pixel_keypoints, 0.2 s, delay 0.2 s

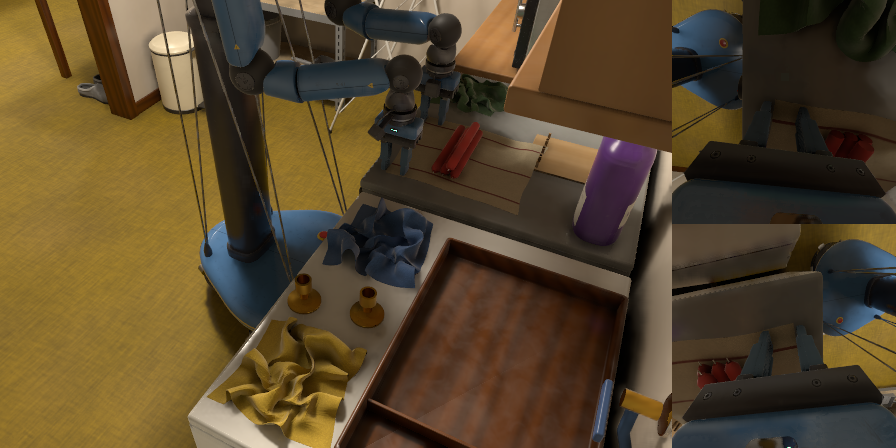R 133 -132 1262, 0 74 67, -89 -31 33, 35. L 246 -272 1417, 0 74 67, 89 31 -34, 36. Base. Camera 1610, 0 -74 -67

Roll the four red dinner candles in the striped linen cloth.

R562344501567416502547407500 L601275501605343501586336500 B500500500
